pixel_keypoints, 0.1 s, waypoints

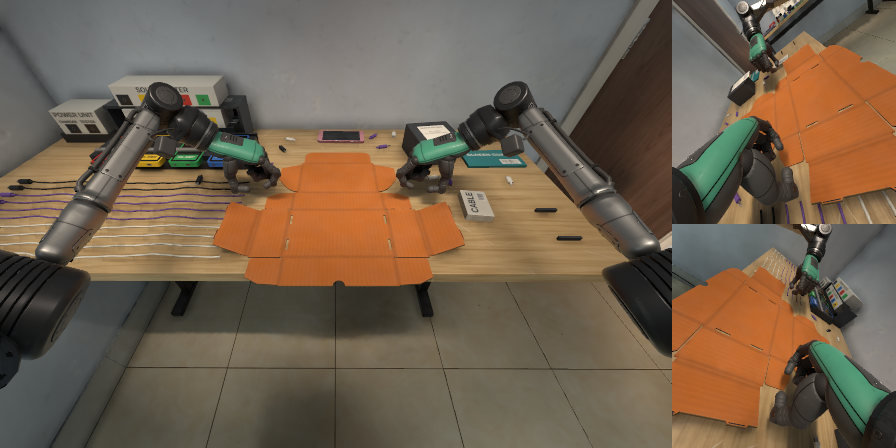R 179 -72 573, -9 71 70, -98 -20 7, 16, tips 17 24 107, 17 66 108, 6 43 74, -10 41 66, -21 39 59. L -168 -73 573, 11 70 71, -98 21 -6, 16, tips 17 -24 106, 17 -67 108, 6 -43 75, -10 -40 66, -21 -39 59. Base. Head 0 31. Camera 1197, 0 -71 -71

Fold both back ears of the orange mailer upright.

R592382535581455532569451532t501504500i500499500m500500501r500499500l500500499 L410381535422455532435451532t500496500i500501500m500500500r500500500l500500499 B499501500 E501502
